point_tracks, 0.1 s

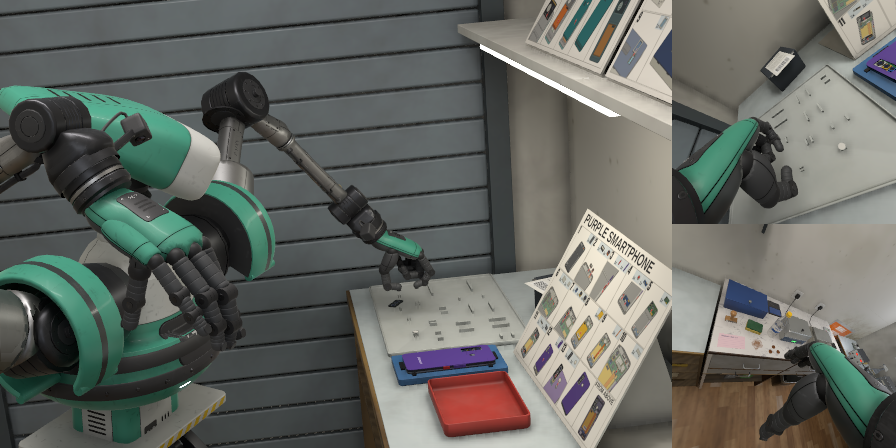R -147 94 1011, 9 96 27, 89 5 -45, 96, tips 15 -12 123, 21 106 124, 4 106 125, -13 107 122, -28 104 102. L 146 136 2176, 9 94 32, -98 14 -12, 12, tips 17 -27 106, 18 -66 107, 6 -43 73, -10 -40 65, -21 -39 59. Base. Camera 1650, -9 -96 -27
0: (162.5, 200.4, 0.979)
1: (129.8, 317.6, 1.038)
2: (231.3, 328.4, 0.985)
3: (0.015, -0.012, 0.123)
4: (0.021, 0.106, 0.124)
5: (0.004, 0.106, 0.125)
6: (-0.013, 0.107, 0.122)
7: (-0.028, 0.104, 0.102)
10: (402.7, 234.4, 2.137)
11: (399.0, 291.0, 2.174)
12: (414.5, 288.7, 2.178)
13: (0.017, -0.027, 0.106)
14: (0.018, -0.066, 0.107)
15: (0.006, -0.043, 0.073)
16: (-0.010, -0.040, 0.065)
17: (-0.021, -0.039, 0.059)
base: (0.000, 0.000, 0.000)

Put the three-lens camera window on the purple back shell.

0: (162.6, 200.1, 0.979)
1: (129.8, 317.3, 1.038)
2: (231.4, 328.1, 0.986)
10: (397.4, 231.7, 2.171)
11: (393.8, 286.8, 2.211)
12: (409.8, 285.5, 2.210)
14: (0.017, -0.067, 0.108)
15: (0.006, -0.043, 0.074)
16: (-0.010, -0.040, 0.066)
17: (-0.021, -0.039, 0.060)
